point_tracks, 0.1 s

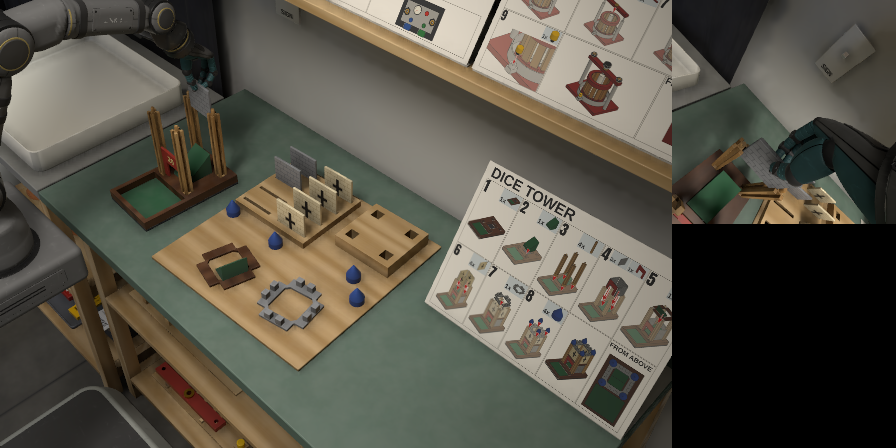R -289 -290 1614, -8 78 62, 69 -40 60, 2, tips 13 32 104, 18 47 103, 3 46 101. Base. Camera 1119, 0 -73 -68
0: (195.2, 30.8, 1.539)
1: (192.6, 85.9, 1.607)
2: (201.0, 82.8, 1.620)
3: (0.013, 0.032, 0.104)
4: (0.018, 0.047, 0.103)
5: (0.003, 0.046, 0.101)
base: (0.000, 0.000, 0.000)

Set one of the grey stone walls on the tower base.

0: (200.4, 50.7, 1.574)
1: (195.8, 104.2, 1.640)
2: (203.3, 101.6, 1.652)
3: (0.013, 0.040, 0.102)
4: (0.018, 0.044, 0.102)
5: (0.003, 0.044, 0.100)
